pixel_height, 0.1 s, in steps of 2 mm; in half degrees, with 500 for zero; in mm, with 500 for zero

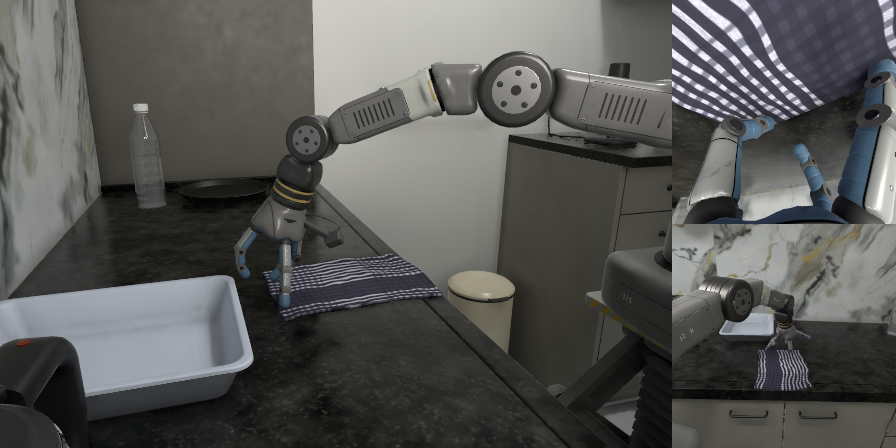R -121 294 731, -39 92 6, -82 -31 -48, 34, tips 0 -23 123, 96 0 108, 0 24 123, -96 0 109. Camera 1134, 0 28 96, 100 1 0

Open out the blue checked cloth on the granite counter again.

R257274418501500501502t500498501i497500503m500500499r500500501
